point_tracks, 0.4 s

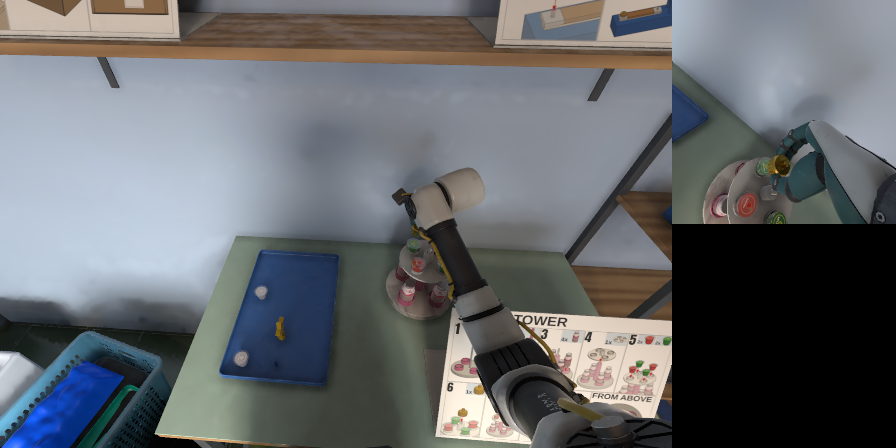R 205 8 794, 0 72 69, -4 -69 72, 24, tips 15 26 124, 24 66 125, 6 65 125, -10 43 56, -22 42 51. Base. Head -20 43. Camera 802, 0 -72 -69
0: (427.5, 187.4, 0.711)
1: (420.0, 232.5, 0.778)
2: (416.0, 219.9, 0.810)
3: (0.015, 0.026, 0.124)
4: (0.024, 0.066, 0.125)
5: (0.006, 0.065, 0.125)
6: (-0.010, 0.043, 0.056)
7: (-0.022, 0.042, 0.051)
base: (0.000, 0.000, 0.000)
head: (-0.352, 0.752)

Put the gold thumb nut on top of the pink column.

0: (443.7, 204.0, 0.719)
1: (434.9, 245.0, 0.792)
2: (429.6, 236.4, 0.813)
3: (0.015, 0.039, 0.121)
4: (0.023, 0.061, 0.124)
5: (0.006, 0.057, 0.122)
7: (-0.022, 0.041, 0.051)
